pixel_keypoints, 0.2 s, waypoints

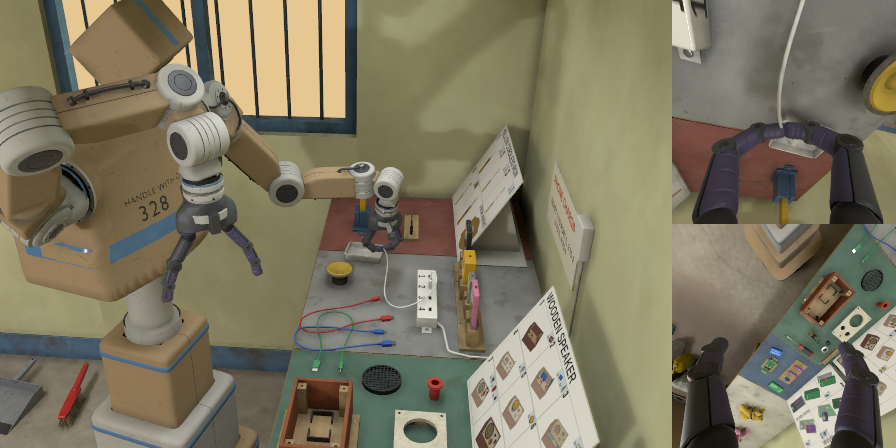R -192 88 1104, 1 88 48, 87 -24 42, 126, tips 0 -74 146, 0 74 147. L 127 75 1948, -3 75 66, -98 11 -18, 0, tips 0 6 129, 0 -4 129. Base. Camera 1854, -1 -88 -48

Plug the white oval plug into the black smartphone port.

R370481500i500500500 L548490500541540500548538500t500486490i500521485 B500500500
